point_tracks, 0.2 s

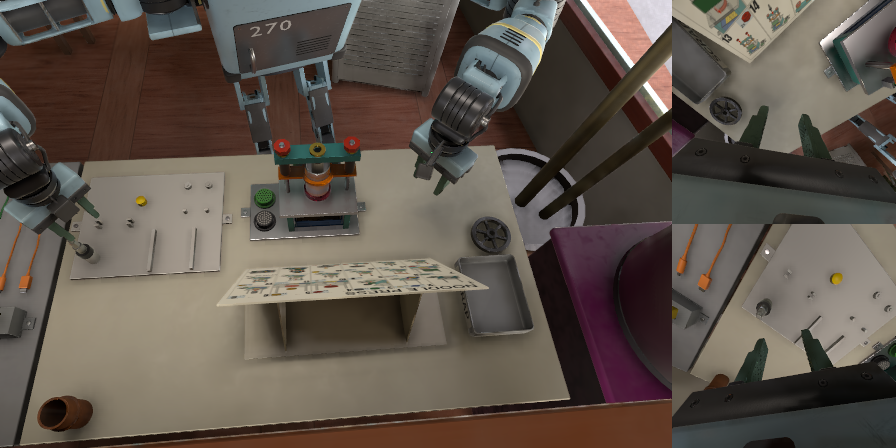R -485 -2 773, -4 44 90, 56 -73 38, 48. L 186 -87 814, -4 44 90, -68 -67 30, 43. Base. Camera 866, 4 -44 -90
0: (39.8, 189.8, 0.666)
1: (64.0, 235.6, 0.761)
2: (92.9, 209.1, 0.786)
10: (445.0, 141.8, 0.707)
11: (416.4, 169.1, 0.824)
12: (440.1, 189.4, 0.805)
base: (0.000, 0.000, 0.000)

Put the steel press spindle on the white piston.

0: (22.3, 196.8, 0.670)
1: (49.1, 243.4, 0.763)
2: (76.5, 214.1, 0.792)
10: (457.5, 155.0, 0.730)
11: (427.7, 180.0, 0.847)
12: (451.5, 199.5, 0.828)
